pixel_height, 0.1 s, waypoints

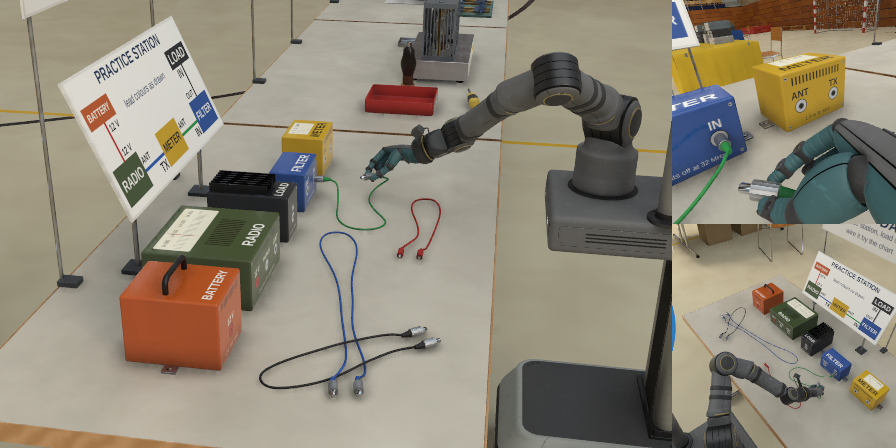R 86 767 1991, -70 62 -34, -44 0 90, 3, tips 13 29 104, 17 50 105, 5 38 52. Base. Camera 821, 0 41 91, 100 -1 0

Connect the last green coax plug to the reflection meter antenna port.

R360162053500540500497t504523490i501476488m500500500 B500500500
